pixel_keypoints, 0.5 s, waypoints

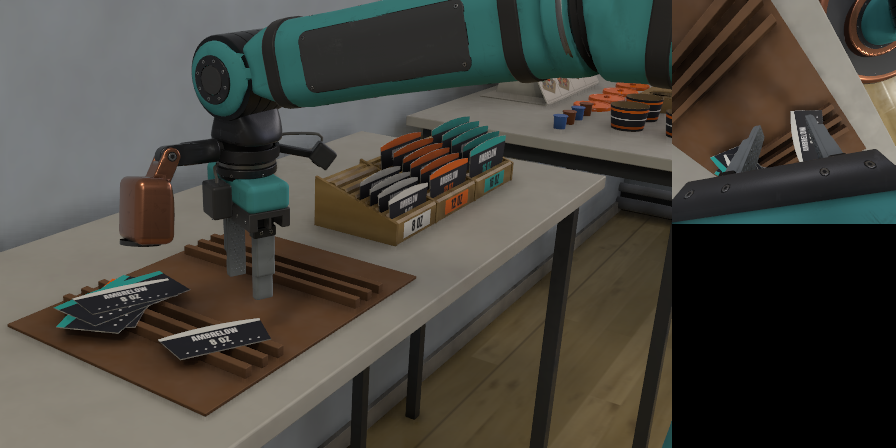R -96 57 910, -1 93 35, 50 31 -80, 59. Camera 430, 2 -94 -34

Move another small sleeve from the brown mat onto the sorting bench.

R378478451368616454395661449
